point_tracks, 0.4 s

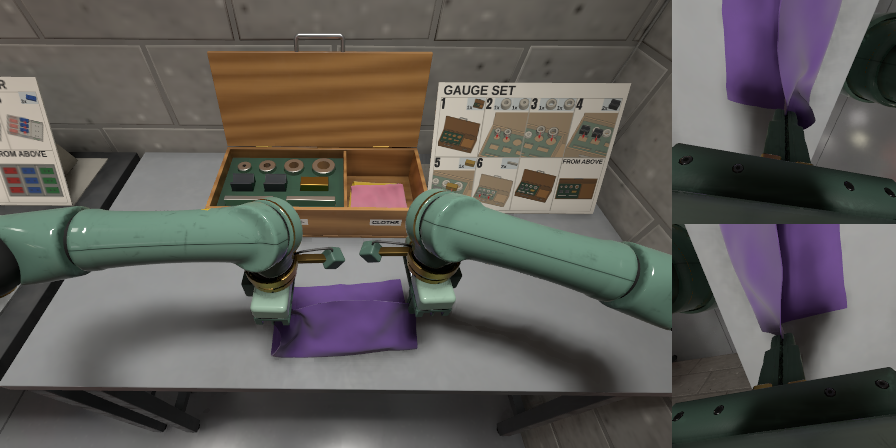R 133 136 540, 1 65 76, -4 -76 65, 2. L -86 145 535, 0 64 77, -2 77 -64, 2. Base. Head 0 50. Camera 603, 0 -64 -77
0: (428.8, 264.0, 0.449)
1: (415.1, 309.3, 0.533)
2: (412.4, 297.4, 0.547)
10: (273.0, 271.8, 0.443)
11: (282.7, 315.9, 0.528)
12: (284.4, 303.6, 0.542)
base: (0.000, 0.000, 0.000)
head: (-0.002, 0.872)

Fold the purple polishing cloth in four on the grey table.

0: (418.9, 250.8, 0.495)
1: (407.4, 293.6, 0.581)
2: (405.4, 283.9, 0.593)
10: (277.5, 257.3, 0.490)
11: (286.0, 299.1, 0.576)
12: (287.4, 289.1, 0.588)
